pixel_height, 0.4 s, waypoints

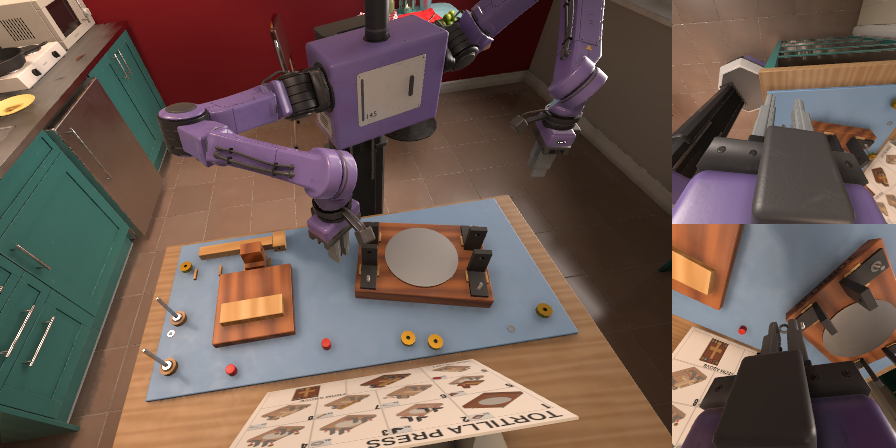R -44 552 400, -1 100 -1, 66 1 75, 14. L 441 557 624, 0 100 0, -12 0 -99, 26. Base. Camera 709, -7 76 65, 100 9 0

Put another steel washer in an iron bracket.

R414223159501471499486 L536166152 B500500500
